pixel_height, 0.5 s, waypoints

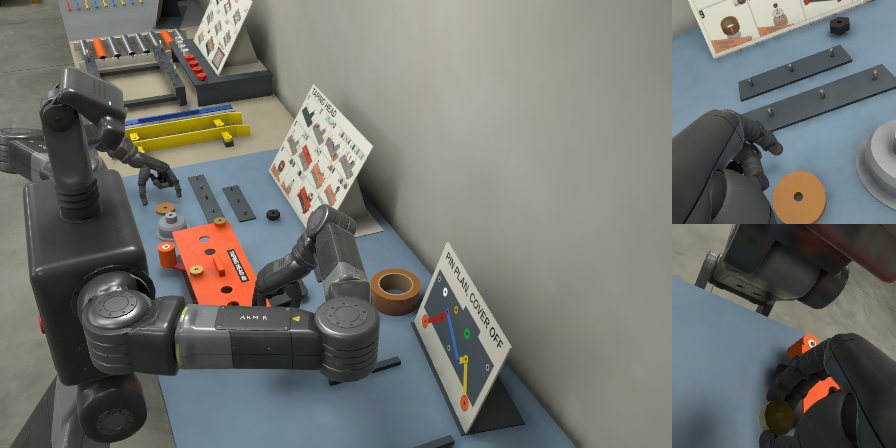R -108 910 1019, 0 100 -1, -100 0 -6, 21, tips 15 25 124, 24 61 126, 6 61 125, -10 42 56, -22 41 51. L -478 1019 1632, 16 94 -30, -89 0 -46, 55, tips 15 1 124, 15 -94 125, 6 -43 75, -10 -40 66, -22 -39 60. Base. Camera 1063, 0 56 83, 100 -1 0

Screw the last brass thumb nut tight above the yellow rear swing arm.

R259293148501472500485t502517496i498488496m499493497r500500500l501500501 L161196043500500500501t500500500i500500501m500500500r500500501l500500500 B500500500
